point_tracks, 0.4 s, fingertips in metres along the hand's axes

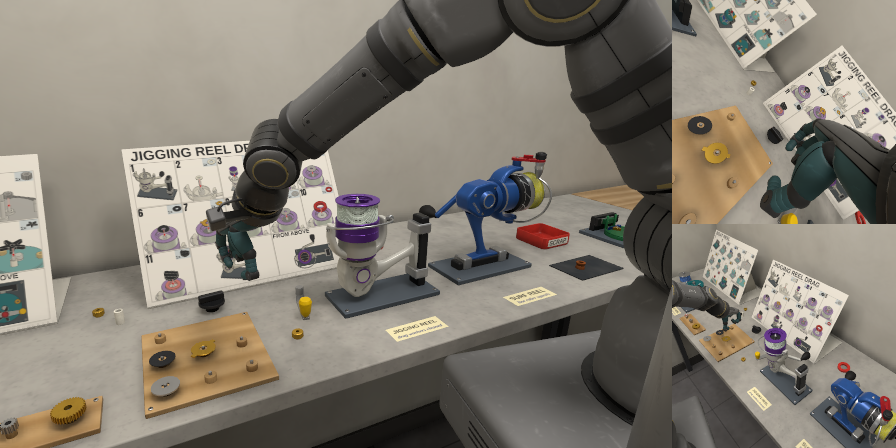R -144 74 622, 1 94 33, -63 -25 74, 25, tips 13 13 91, 14 65 92, 5 36 62. Base. Camera 390, -1 -95 -33
0: (229.2, 194.2, 0.582)
1: (244.1, 278.5, 0.605)
2: (230.2, 268.3, 0.638)
3 thumb: (0.013, 0.013, 0.091)
4 index: (0.014, 0.065, 0.092)
5 middle: (0.005, 0.036, 0.062)
base: (0.000, 0.000, 0.000)

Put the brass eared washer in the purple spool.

0: (190.5, 247.3, 0.569)
1: (206.2, 331.7, 0.591)
2: (195.9, 317.7, 0.626)
